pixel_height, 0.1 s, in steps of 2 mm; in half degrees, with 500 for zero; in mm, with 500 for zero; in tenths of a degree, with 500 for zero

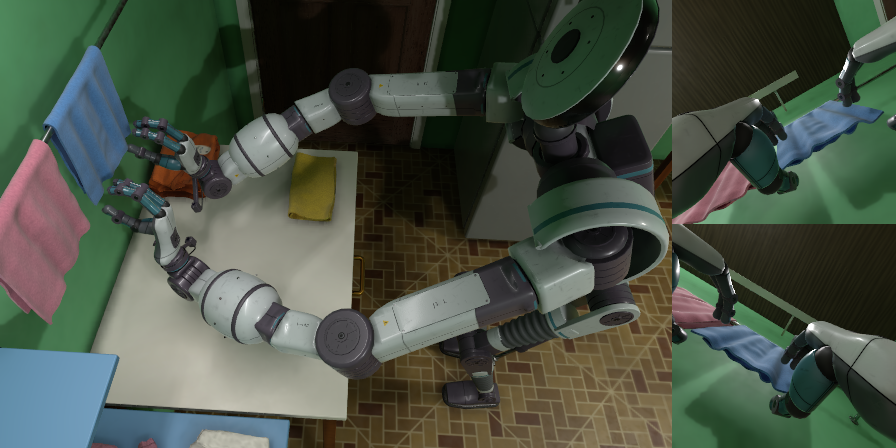R -454 836 846, -87 -49 -9, 50 -85 -14, 62, tips 21 17 153, 30 99 155, 6 99 154. L -457 834 665, -85 -48 21, -50 86 -7, 62, tips 22 -17 153, 30 -99 154, 6 -99 155. Base. Camera 1963, 1 81 59, 100 -1 0

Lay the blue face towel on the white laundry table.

R128137567500500501500t500500500i500500500m500500500 L106196568500500501499t500500500i500501500m500500500 B500500500
